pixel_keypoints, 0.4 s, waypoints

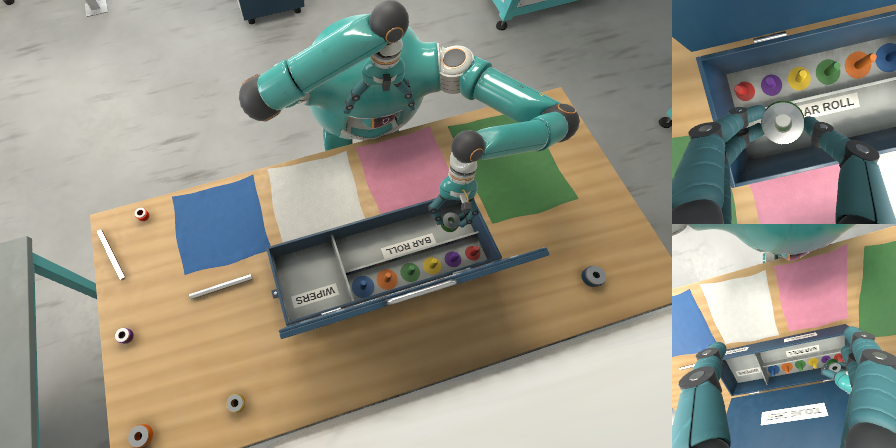R 101 -277 995, 2 39 92, 99 -11 3, 126, tips 0 -75 146, 12 74 147, -12 74 147. L 302 -12 1121, 3 68 73, -100 3 2, 39, tips 0 28 145, 12 -28 146, -12 -28 147. Base. Camera 1180, -2 -39 -92

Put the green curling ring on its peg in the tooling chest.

R546266500 L584477508570524507586525506t500484495i500513497m500513497 B500500500
